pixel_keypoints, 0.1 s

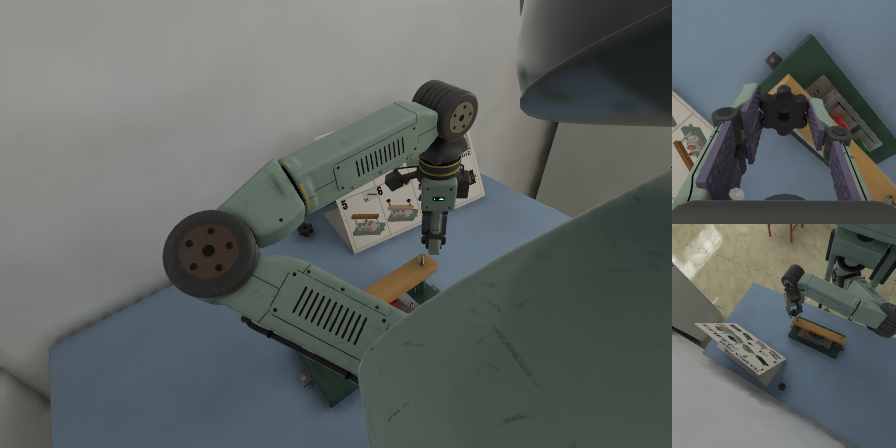R 181 22 670, 13 74 66, -18 67 -72, 40. Base. Camera 665, -12 -75 -65

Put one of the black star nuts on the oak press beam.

R588448504584511498588539510 B500500500
